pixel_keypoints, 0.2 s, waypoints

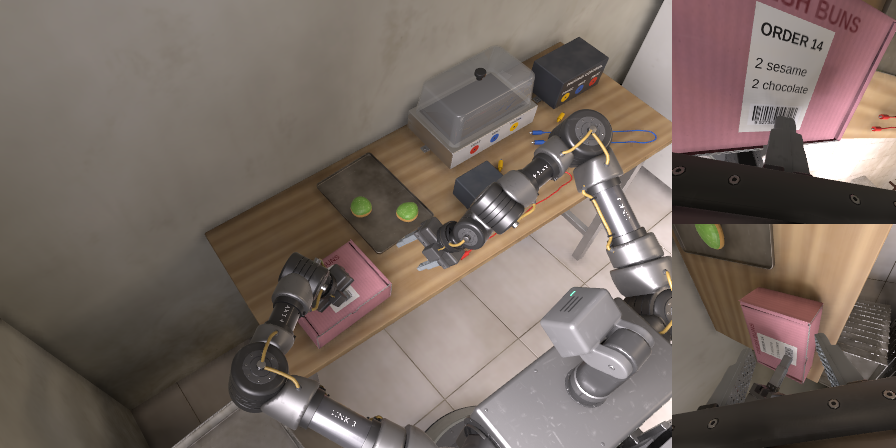R 184 73 1338, -53 32 79, 66 74 15, 67. L 21 180 1393, 39 30 87, 70 -71 -7, 0. Base. Camera 1362, -6 -54 -84

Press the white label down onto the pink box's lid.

R618503503571509503598550502 L487587491509598492503606492 B500500500
